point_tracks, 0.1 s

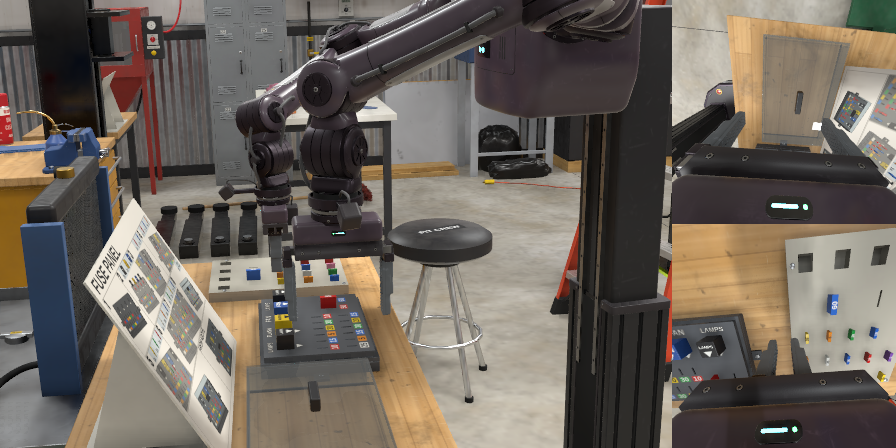R -114 75 1668, 3 96 26, -10 -26 96, 19. L 4 108 1130, 3 96 26, -99 6 -9, 110. Base. Camera 565, -3 -96 -26
0: (272.4, 201.6, 1.637)
1: (276.0, 265.4, 1.650)
2: (275.3, 259.3, 1.687)
10: (335.3, 216.9, 1.099)
11: (288.3, 309.4, 1.124)
12: (387.7, 302.8, 1.136)
base: (0.000, 0.000, 0.000)

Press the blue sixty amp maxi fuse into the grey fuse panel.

0: (258.9, 198.3, 1.675)
1: (262.5, 260.7, 1.688)
2: (262.1, 254.8, 1.726)
10: (335.1, 217.0, 1.099)
11: (288.1, 309.5, 1.125)
12: (387.5, 302.9, 1.136)
